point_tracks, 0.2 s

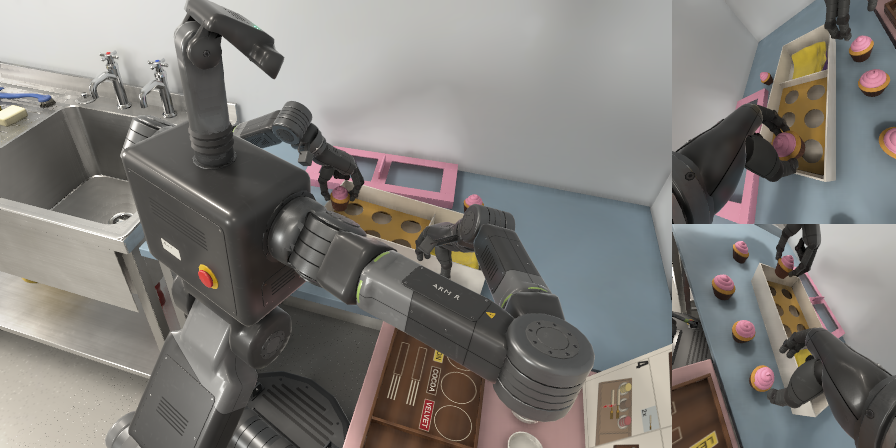R 204 90 1035, -1 75 66, -36 -62 70, 61, tips 15 9 125, 24 85 126, 6 85 125, -10 40 66, -22 39 60. L 9 -70 1189, -1 75 66, -99 8 -11, 42, tips 15 -19 124, 24 -76 125, 7 -76 125, -10 -41 60, -22 -40 54. Base. Camera 857, 1 -75 -66
0: (440.7, 223.0, 0.956)
1: (441.8, 279.3, 1.007)
2: (422.8, 252.9, 1.064)
3: (0.015, 0.009, 0.125)
4: (0.024, 0.085, 0.126)
5: (0.006, 0.085, 0.125)
6: (-0.010, 0.040, 0.066)
7: (-0.022, 0.039, 0.060)
10: (339.6, 152.0, 1.110)
11: (325.8, 194.9, 1.186)
12: (351.2, 193.1, 1.193)
13: (0.015, -0.019, 0.124)
14: (0.024, -0.076, 0.125)
15: (0.007, -0.076, 0.125)
16: (-0.010, -0.041, 0.060)
17: (-0.022, -0.040, 0.054)
base: (0.000, 0.000, 0.000)

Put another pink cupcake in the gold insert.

0: (440.3, 222.9, 0.956)
1: (441.5, 279.1, 1.007)
2: (422.4, 252.6, 1.064)
7: (-0.021, 0.039, 0.060)
10: (342.7, 153.4, 1.107)
11: (332.2, 196.5, 1.183)
12: (351.4, 194.6, 1.189)
13: (0.016, -0.023, 0.124)
14: (0.024, -0.075, 0.125)
15: (0.007, -0.073, 0.125)
17: (-0.021, -0.040, 0.055)
